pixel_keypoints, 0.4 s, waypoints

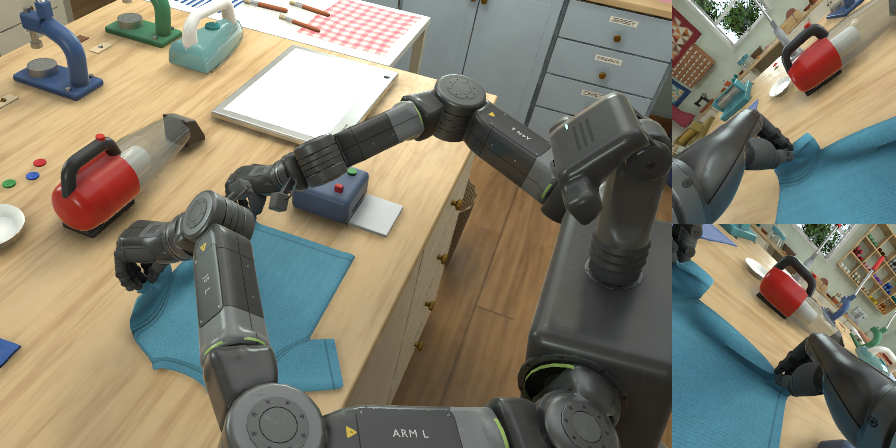R -174 -8 1102, -26 67 69, -89 -45 10, 0, tips 15 42 125, 22 52 126, 3 50 125, -13 47 122, -28 49 109. L -288 75 934, -26 67 69, 89 45 -11, 0, tips 14 -41 126, 21 -52 126, 4 -51 126, -12 -47 122, -28 -49 109. Camera 1649, 7 -75 -66

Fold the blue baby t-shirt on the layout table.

R426426497412495499403487497t504532484i498480491m501491496r500500500l500500500 L343502483333579487322568485t504464483i498520491m501509495r500499500l500499500
